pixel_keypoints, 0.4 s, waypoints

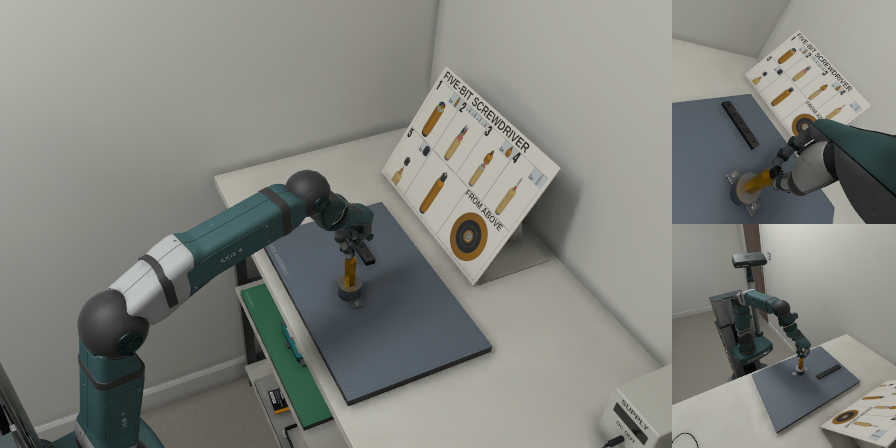R 29 48 1332, -1 74 67, 77 -42 48, 0, tips 9 37 125, 23 58 126, 7 45 70. Camera 1068, 1 -74 -67

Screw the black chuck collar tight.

R516464500t511511496i496491496m500500499
